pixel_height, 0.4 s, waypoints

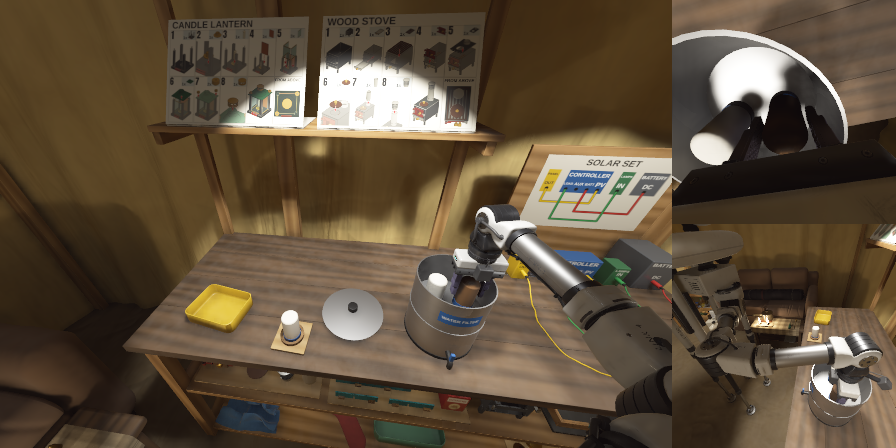R 355 500 451, -1 100 -1, 99 1 -14, 58. Base. Camera 677, 0 54 84, 100 0 0

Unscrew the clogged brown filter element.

R466289177500551500500 B500500500
